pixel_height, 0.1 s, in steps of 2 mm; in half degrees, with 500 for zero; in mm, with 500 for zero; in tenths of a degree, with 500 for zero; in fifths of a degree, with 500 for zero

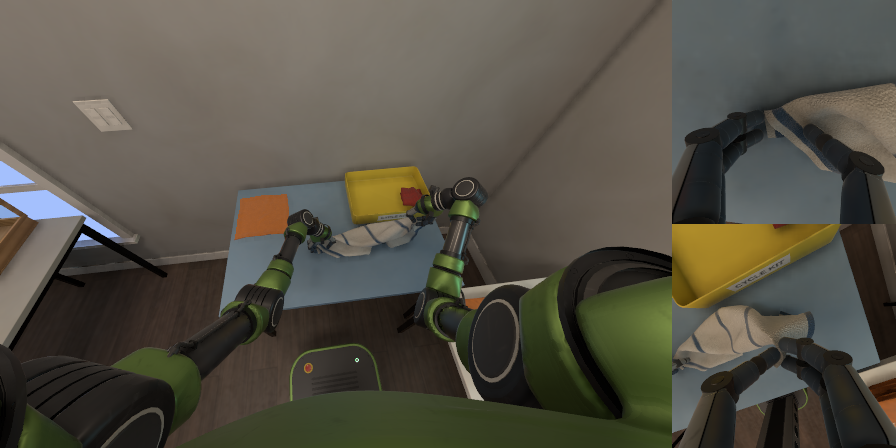R 310 702 485, -2 98 17, 98 6 -21, 0, tips 0 -12 143, 12 3 145, -12 2 146. L -65 896 473, -3 100 -1, 98 3 21, 43, tips 0 30 145, 12 -30 147, -12 -30 147. Base. Head -8 56. Camera 1698, 0 83 56, 100 0 0

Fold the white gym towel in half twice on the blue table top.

R417220498t500508497i500496498m500492496 L321247397500500500501t500501500i500500500m500500500 B500500500
